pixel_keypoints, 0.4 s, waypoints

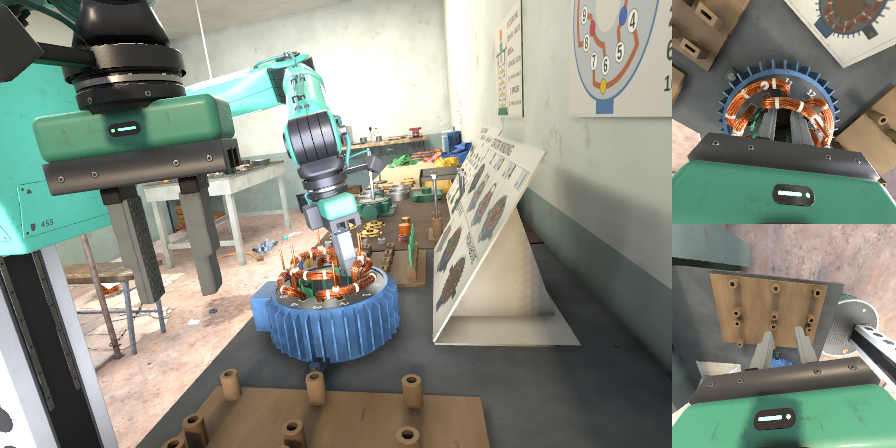R -113 40 280, 14 96 23, -99 14 -1, 32. L 20 66 630, 26 93 25, 28 18 -94, 21. Base. Camera 1122, -13 -96 -23

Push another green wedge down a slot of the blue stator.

R302326501380573500308589500 L483385478506498478501491480 B500500500
